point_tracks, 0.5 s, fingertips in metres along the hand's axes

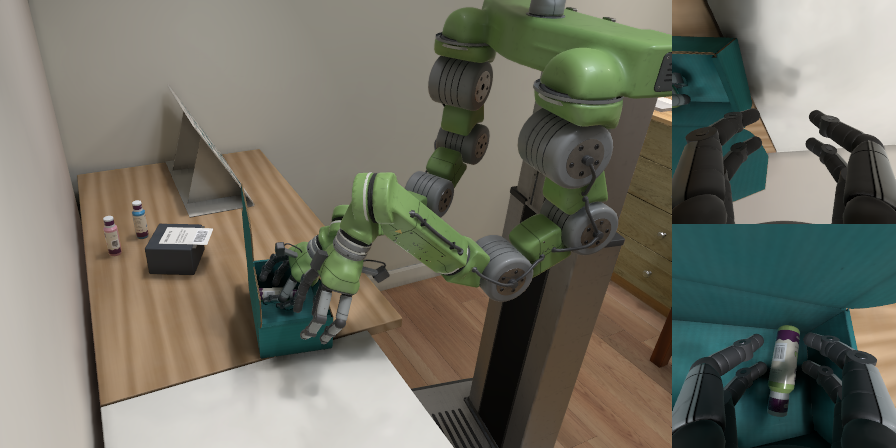R -140 146 1209, -67 57 47, -21 -76 62, 44, tips 18 -30 147, 18 30 146, -18 29 147, -18 -29 146. L -42 168 953, -42 83 37, 23 49 -84, 54, tips 18 35 147, 18 -35 146, -18 -34 146, -18 35 146. Base. Camera 773, 2 -87 -50
0: (306.9, 260.0, 1.153)
1: (273.6, 301.4, 1.189)
2: (269.7, 277.4, 1.229)
3 thumb: (0.018, -0.030, 0.147)
4 index: (0.018, 0.030, 0.146)
5 middle: (-0.018, 0.029, 0.147)
6 ring: (-0.018, -0.029, 0.146)
10: (340.0, 264.2, 0.908)
11: (315.4, 333.6, 0.922)
12: (307.0, 306.3, 0.984)
13 thumb: (0.018, 0.035, 0.147)
14 index: (0.018, -0.035, 0.146)
15 middle: (-0.018, -0.034, 0.146)
16 ring: (-0.018, 0.035, 0.146)
base: (0.000, 0.000, 0.000)

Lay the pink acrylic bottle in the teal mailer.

0: (310.2, 223.7, 1.106)
1: (275.6, 269.8, 1.139)
2: (271.0, 242.3, 1.185)
3 thumb: (0.018, -0.035, 0.147)
4 index: (0.018, 0.035, 0.146)
5 middle: (-0.018, 0.035, 0.147)
6 ring: (-0.018, -0.035, 0.146)
10: (340.0, 264.1, 0.908)
11: (315.5, 333.5, 0.922)
12: (307.0, 306.2, 0.984)
15 middle: (-0.018, -0.035, 0.146)
